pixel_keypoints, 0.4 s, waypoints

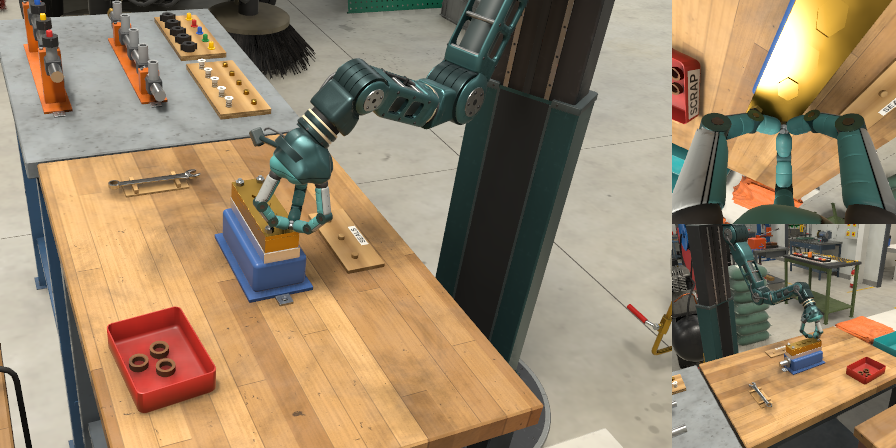R -69 6 1231, -17 88 45, 90 -5 44, 9, tips 0 -14 137, 11 6 137, -10 6 137. Base. Camera 807, 9 -83 -55

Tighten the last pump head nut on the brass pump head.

R471407492449501508460509493t500504497i495497496m503498497 B500500500
